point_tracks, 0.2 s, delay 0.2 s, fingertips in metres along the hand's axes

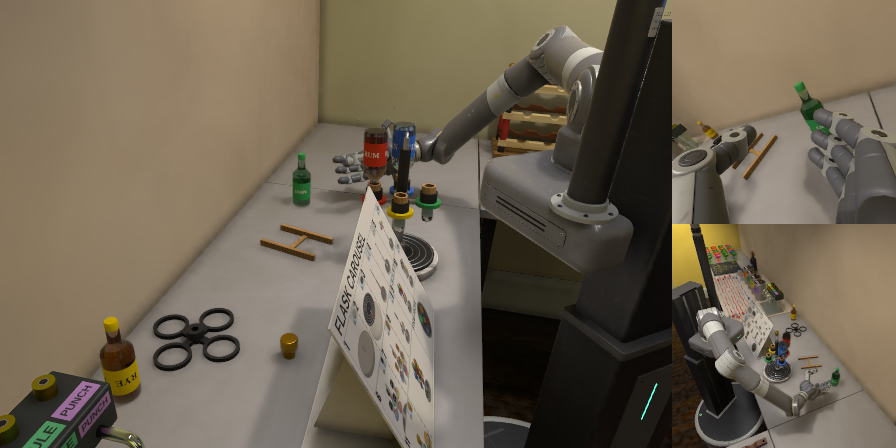R 29 -158 1436, -96 22 -19, -17 10 98, 74, tips 0 -50 175, 30 47 178, 0 48 178, -30 47 178. Base. Camera 660, 3 -88 -47
0: (387.2, 156.2, 1.458)
1: (349.0, 161.2, 1.390)
2: (342.6, 168.3, 1.482)
3 thumb: (0.000, -0.050, 0.175)
4 index: (0.030, 0.047, 0.178)
5 middle: (0.000, 0.048, 0.178)
6 ring: (-0.030, 0.047, 0.178)
base: (0.000, 0.000, 0.000)

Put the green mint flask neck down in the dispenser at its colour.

0: (374.9, 164.4, 1.482)
1: (335.8, 177.9, 1.428)
2: (330.5, 168.5, 1.515)
4 index: (0.030, 0.048, 0.178)
6 ring: (-0.030, 0.047, 0.177)
